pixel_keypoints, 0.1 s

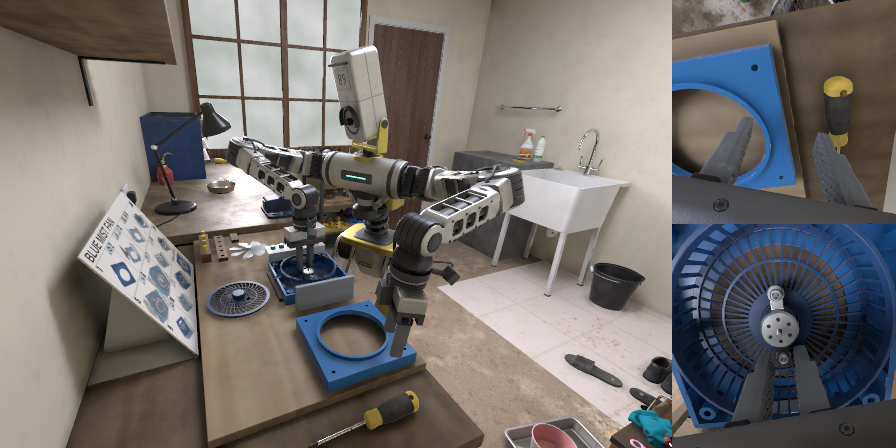R -92 121 946, -3 93 36, -85 17 -49, 19. L 106 211 591, -14 93 34, 2 35 -94, 55. Base. Camera 514, 3 -93 -36

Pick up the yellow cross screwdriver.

R468503500474557500462561500 L573617436566731431548683435
